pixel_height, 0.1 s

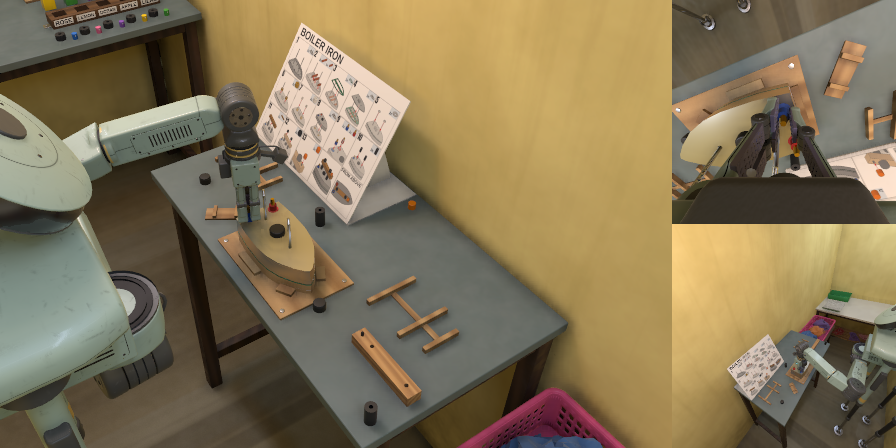R -176 930 1082, 0 100 1, -23 -1 97, 13. Base. Camera 1023, 0 67 75, 100 0 0

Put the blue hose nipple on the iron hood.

R247210091500500500495 B500500500
